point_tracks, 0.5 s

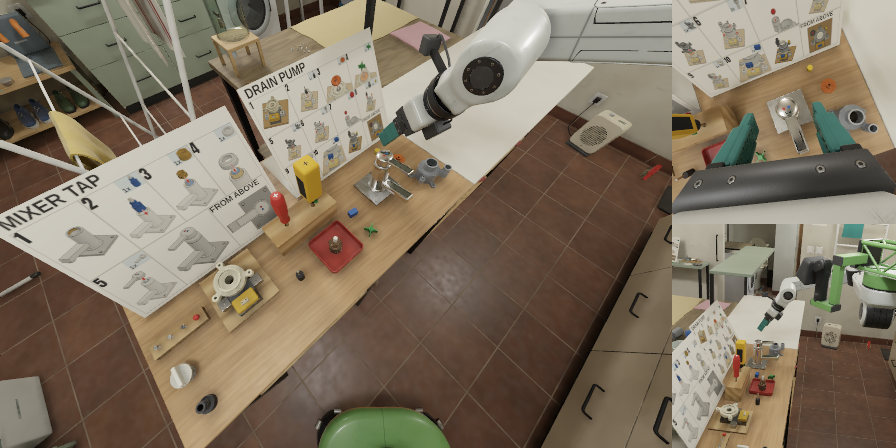R 139 -202 488, -25 -1 97, 86 -45 22, 70. Base. Head 0 63. Camera 570, 0 -45 -89
0: (437.2, 101.9, 0.372)
1: (382.1, 138.0, 0.478)
2: (415.1, 123.2, 0.498)
base: (0.000, 0.000, 0.000)
head: (-0.002, 1.100)

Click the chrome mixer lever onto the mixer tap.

0: (438.9, 101.5, 0.369)
1: (383.1, 137.9, 0.475)
2: (416.2, 123.0, 0.495)
head: (0.000, 1.098)
